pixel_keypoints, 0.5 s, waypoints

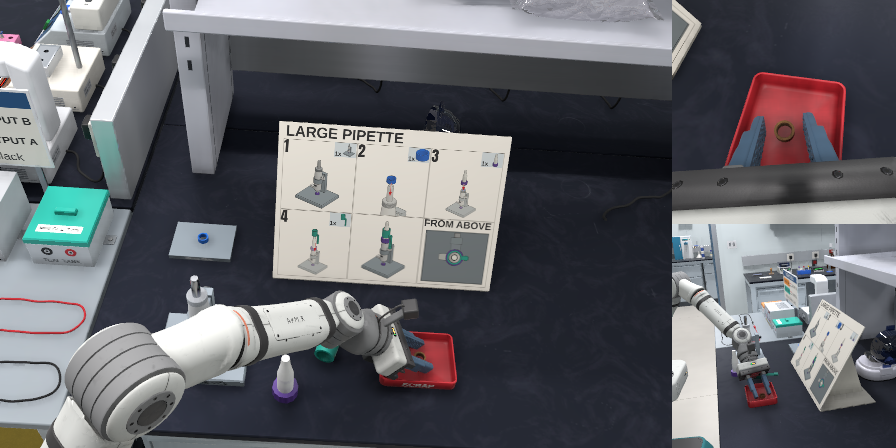R 147 229 1114, 66 37 65, 23 72 -65, 38. Camera 977, 6 -68 -73

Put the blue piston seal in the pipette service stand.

R532621460
